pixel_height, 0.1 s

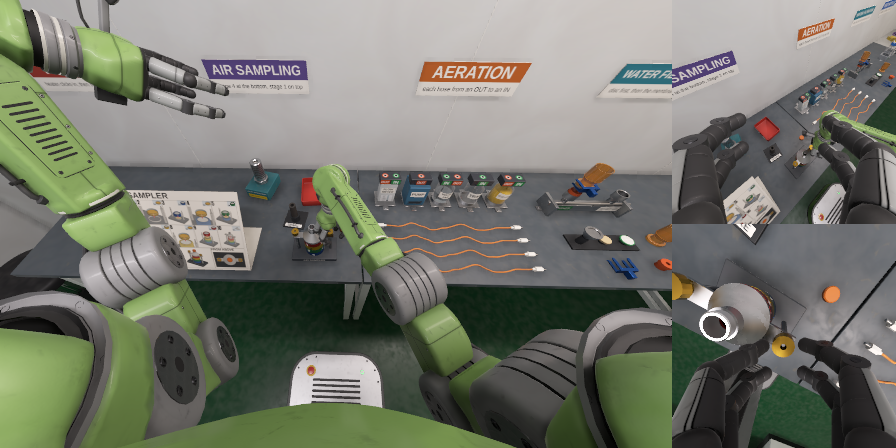R -11 648 408, 0 100 0, 85 0 52, 31, tips 18 -23 146, 18 24 146, -18 23 147, -18 -23 147. L -235 190 418, 56 57 60, 73 0 -68, 85, tips 18 50 147, 18 -50 147, -18 -50 147, -18 50 147. Base. Camera 785, 0 82 57, 100 0 0

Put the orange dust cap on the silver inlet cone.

R331233141500498500501t500500500i500500500m500500500r500500500 L202090595500500500501t500500500i500500500m500500500r500501500 B500500500
